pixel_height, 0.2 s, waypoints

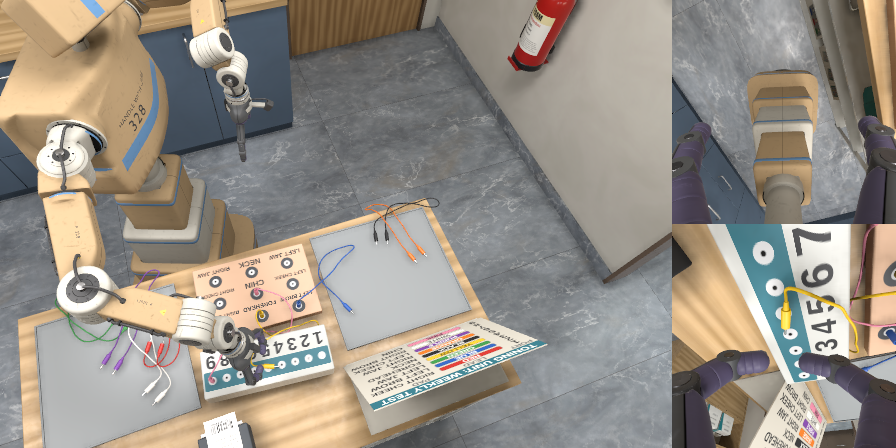R -135 1166 257, 32 95 -2, 7 0 100, 23, tips 0 -20 130, 0 19 131. L -214 1044 845, 0 100 0, 0 0 -100, 126, tips 0 75 146, 0 -74 147. Base. Camera 1310, 3 88 48, 100 -3 0

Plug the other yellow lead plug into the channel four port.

R262360143500501500499t500500500i500500500 L244134266500500500500 B500500500
